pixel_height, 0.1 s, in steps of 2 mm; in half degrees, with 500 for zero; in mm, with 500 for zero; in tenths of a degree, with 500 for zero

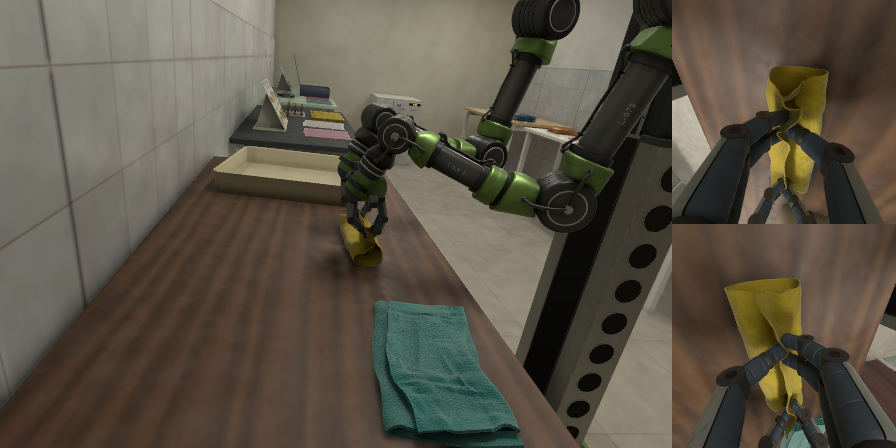R 100 361 1005, 22 97 -12, 97 -20 9, 0, tips 0 -6 147, 12 5 148, -12 3 147. L 114 361 877, 20 97 15, -98 20 -3, 0, tips 0 7 146, 12 -3 147, -12 -4 148. Base. Camera 1249, 4 37 93, 99 -10 0

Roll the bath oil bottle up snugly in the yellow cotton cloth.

R359210443t500515493i500487494m500490496 L367231442500500500500t500487493i500511495m500512494 B500500500
